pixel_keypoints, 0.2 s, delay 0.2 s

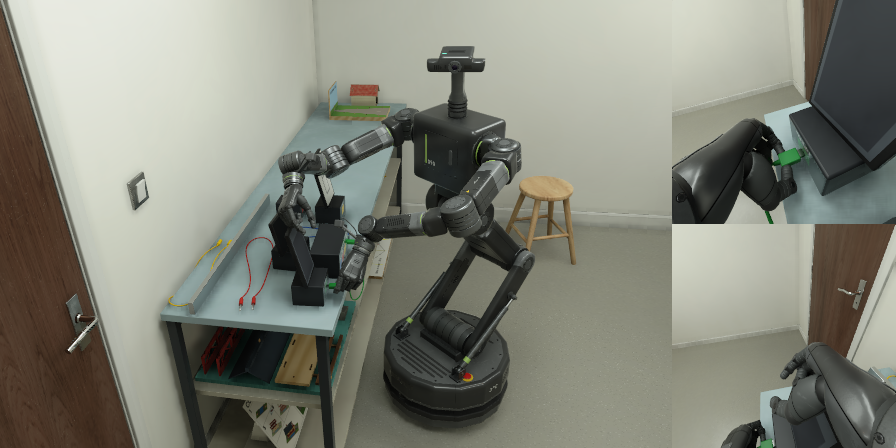R -84 10 1712, 54 84 -3, -61 37 -69, 17, tips 15 24 124, 15 69 125, 7 44 74, -10 40 66, -21 39 60. L 0 206 1828, -42 77 49, 18 -46 87, 6, tips 19 -32 107, 18 -59 109, 6 -45 62, -10 -43 56, -22 -42 51. Base. Camera 1078, -5 -88 -47

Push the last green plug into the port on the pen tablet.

R450461504475508503469513506t500500500i500500500m500500500r500501501l500500500 L514554501499594498497598503t503475484i506526481m500500500r500500500l501500501 B500500500
